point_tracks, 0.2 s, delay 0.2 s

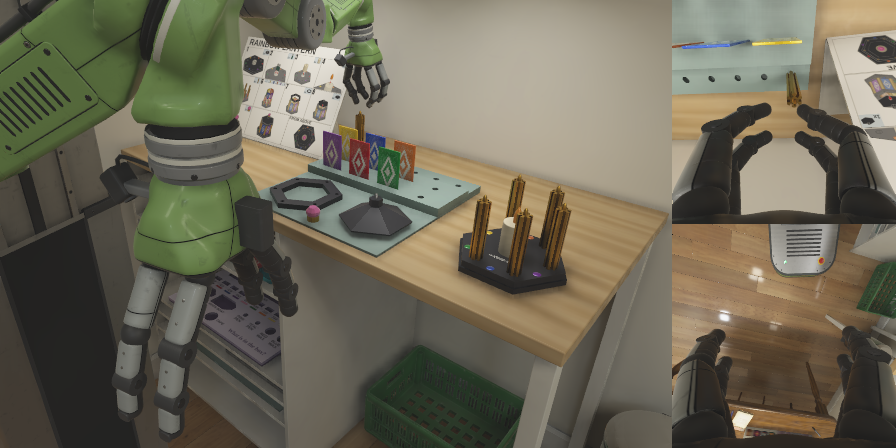R -92 96 411, -1 89 46, 45 -41 79, 126, tips 18 -74 147, 18 74 147, -18 74 147, -18 -74 147. L 79 -319 1323, 13 81 57, -71 -33 63, 28, tips 18 22 147, 18 -22 147, -18 -22 146, -18 21 147. Base. Camera 501, 1 -89 -46
0: (201.9, 207.2, 0.355)
1: (150.0, 408.7, 0.353)
2: (269.6, 296.3, 0.468)
3: (0.018, -0.074, 0.147)
4: (0.018, 0.074, 0.147)
5: (-0.018, 0.074, 0.147)
6: (-0.018, -0.074, 0.147)
10: (361.4, 49.6, 1.254)
11: (359.3, 95.3, 1.338)
12: (373.3, 98.7, 1.308)
13: (0.018, 0.022, 0.147)
14: (0.018, -0.022, 0.147)
15: (-0.018, -0.022, 0.146)
16: (-0.018, 0.021, 0.147)
base: (0.000, 0.000, 0.000)

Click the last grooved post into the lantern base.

0: (202.1, 207.5, 0.355)
1: (150.2, 409.2, 0.353)
2: (269.8, 296.6, 0.468)
10: (357.9, 52.6, 1.270)
11: (355.4, 97.2, 1.355)
12: (369.9, 100.5, 1.327)
15: (-0.018, -0.022, 0.147)
16: (-0.018, 0.022, 0.147)
